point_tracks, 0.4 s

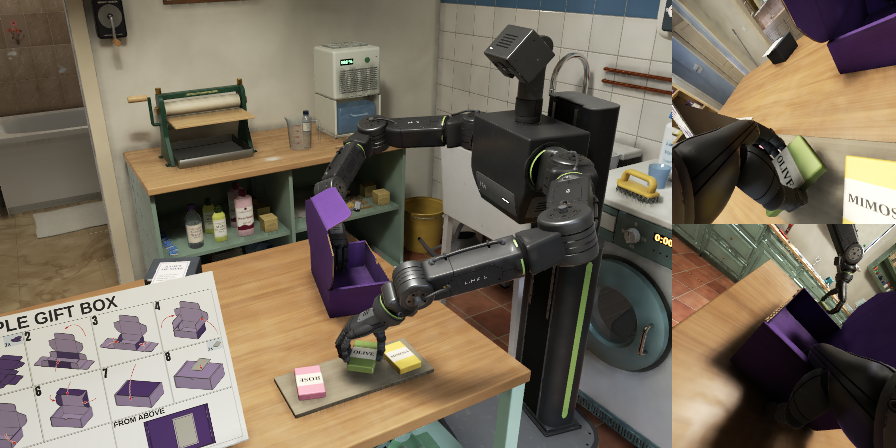R 11 108 1595, -2 93 38, 18 37 -91, 24, tips 13 21 104, 18 57 105, 4 58 105, -11 58 102, -23 59 92. L 53 257 1171, 2 91 41, 96 9 -26, 47, tips 13 -8 105, 18 -67 105, 3 -67 105, -10 -67 102, -23 -61 92. Base. Camera 765, -3 -91 -41
0: (340.1, 221.8, 1.550)
1: (337.5, 259.5, 1.615)
2: (340.6, 266.6, 1.575)
3: (0.013, 0.021, 0.104)
4: (0.018, 0.057, 0.105)
5: (0.004, 0.058, 0.105)
6: (-0.011, 0.058, 0.102)
7: (-0.023, 0.059, 0.092)
10: (361.6, 300.7, 1.122)
11: (378.4, 355.3, 1.162)
12: (345.7, 350.3, 1.179)
13: (0.013, -0.008, 0.105)
14: (0.018, -0.067, 0.105)
15: (0.003, -0.067, 0.105)
16: (-0.010, -0.067, 0.102)
17: (-0.023, -0.061, 0.092)
base: (0.000, 0.000, 0.000)

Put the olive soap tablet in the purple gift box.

0: (340.2, 222.4, 1.550)
1: (337.4, 259.8, 1.616)
2: (340.7, 267.3, 1.575)
4: (0.017, 0.060, 0.106)
5: (0.003, 0.058, 0.105)
10: (380.7, 265.0, 1.127)
11: (388.4, 320.6, 1.171)
12: (362.4, 317.4, 1.176)
13: (0.012, -0.031, 0.101)
14: (0.017, -0.056, 0.104)
15: (0.003, -0.058, 0.103)
16: (-0.010, -0.064, 0.102)
17: (-0.023, -0.062, 0.092)
